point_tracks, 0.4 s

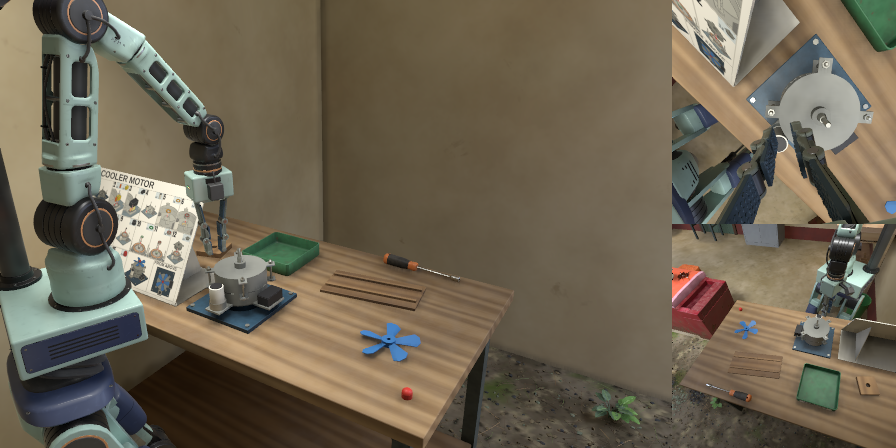R -290 48 1318, 0 92 39, 85 -21 49, 21. Base. Camera 742, 0 -92 -39
0: (209.4, 195.9, 1.270)
1: (205.7, 244.9, 1.308)
2: (222.0, 241.1, 1.328)
base: (0.000, 0.000, 0.000)

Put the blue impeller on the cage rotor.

0: (252.0, 202.4, 1.238)
1: (242.8, 254.1, 1.267)
2: (267.4, 247.1, 1.302)
